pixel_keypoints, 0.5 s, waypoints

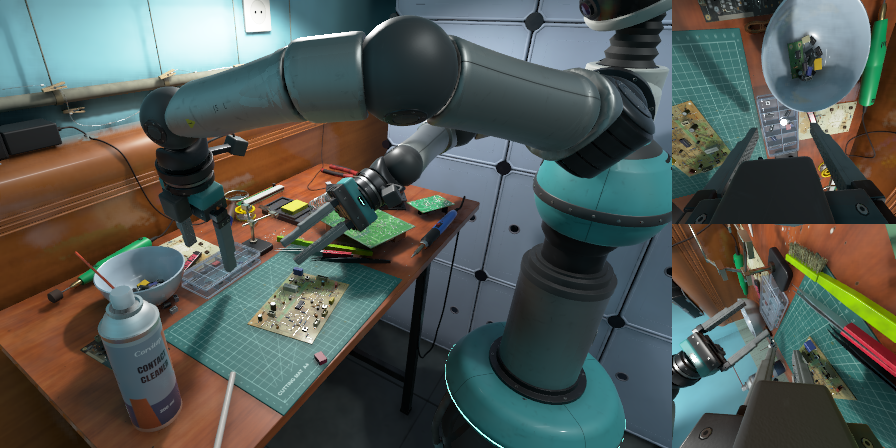R -64 39 638, -77 60 -21, 55 80 25, 24. L -196 41 627, -4 71 70, -83 -41 37, 76. Camera 390, 0 -88 -47

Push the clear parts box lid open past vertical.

R516468500 L364468526351540508394582507
